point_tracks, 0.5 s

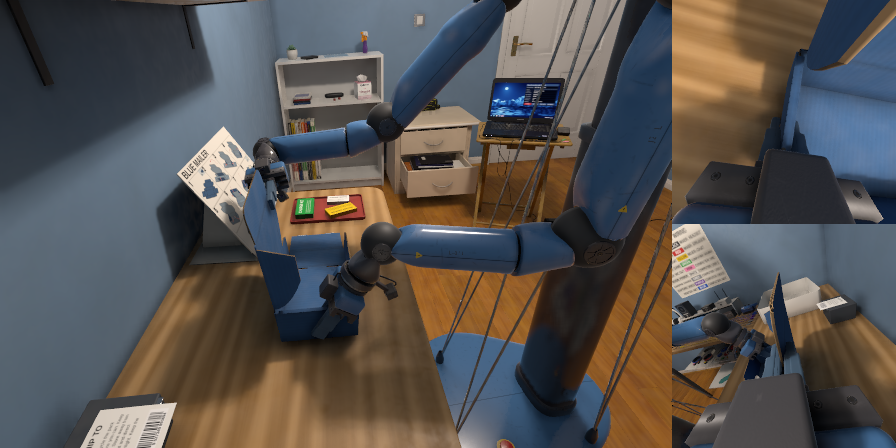R -151 -46 794, 14 64 -75, -97 22 0, 7. L -32 206 719, -50 77 39, -7 -49 87, 13. Base. Camera 565, -7 -86 -50
0: (266.2, 172.5, 0.884)
1: (272.3, 200.4, 0.794)
2: (260.2, 203.2, 0.794)
10: (350.4, 283.9, 0.672)
11: (318.8, 320.4, 0.734)
12: (319.3, 332.7, 0.705)
base: (0.000, 0.000, 0.000)

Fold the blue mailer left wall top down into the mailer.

0: (266.4, 173.3, 0.883)
1: (271.4, 201.6, 0.793)
2: (262.5, 203.8, 0.793)
10: (351.7, 288.6, 0.680)
11: (319.7, 324.1, 0.741)
12: (320.2, 335.8, 0.714)
